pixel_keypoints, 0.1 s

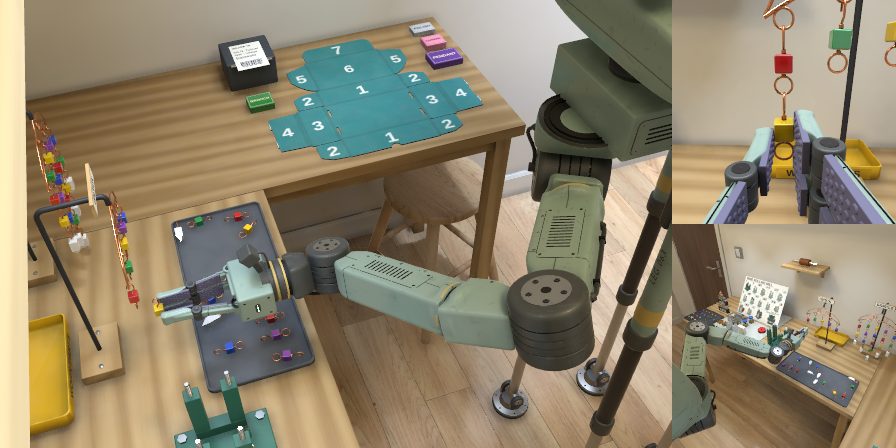R -242 126 1045, -95 26 -18, -31 -67 67, 13. Base. Camera 983, -4 -71 -71

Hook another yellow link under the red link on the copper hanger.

R412595499335637500332616497 B500500500
